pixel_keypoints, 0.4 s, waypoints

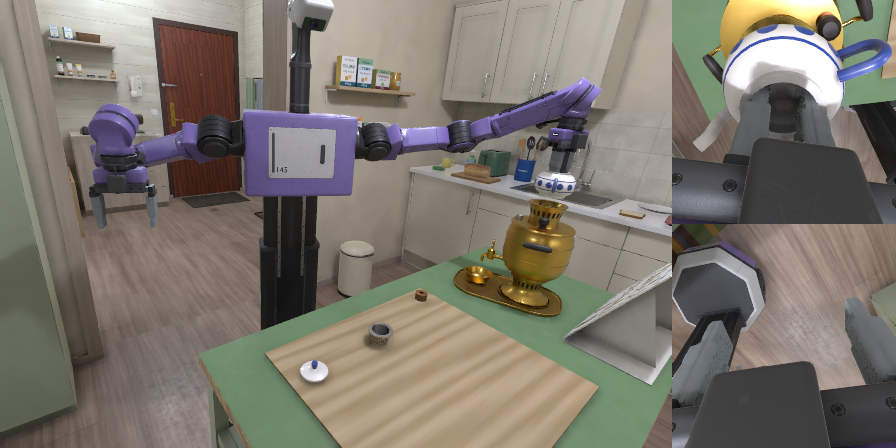R -475 -6 803, -6 94 34, -97 3 -26, 94. L 639 -146 1013, -6 94 34, -94 5 -32, 24. Base. Camera 578, 6 -94 -34

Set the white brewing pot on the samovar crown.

R285418500 L730360503711424501725424504 B500500502
